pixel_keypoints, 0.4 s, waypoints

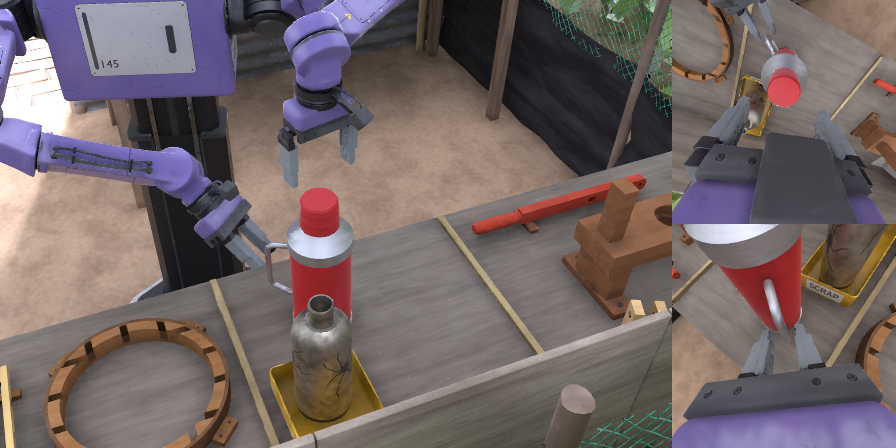R -135 56 1375, 68 70 23, -41 62 -67, 33. L -26 -92 1189, 0 74 68, 83 -37 41, 94. Camera 1110, -1 -73 -68

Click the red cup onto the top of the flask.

R351437489 L482314500513393500452430500
